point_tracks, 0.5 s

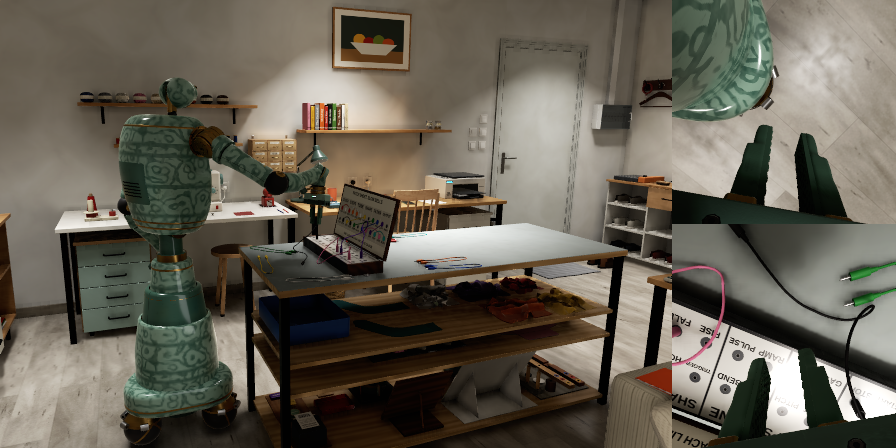R -89 -12 2303, -7 99 8, -84 -10 53, 24. L -856 332 2589, -13 99 5, -79 -13 60, 20. Base. Camera 1404, 1 -98 -20
0: (316.5, 192.8, 2.292)
1: (318.8, 220.9, 2.291)
2: (310.5, 219.8, 2.314)
10: (162.9, 266.7, 2.583)
11: (157.8, 290.0, 2.601)
12: (162.6, 291.7, 2.577)
base: (0.000, 0.000, 0.000)

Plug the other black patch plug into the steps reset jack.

0: (310.4, 212.7, 2.274)
1: (312.4, 239.1, 2.227)
2: (302.2, 238.6, 2.234)
10: (162.9, 266.7, 2.584)
11: (157.8, 290.0, 2.601)
12: (162.6, 291.7, 2.577)
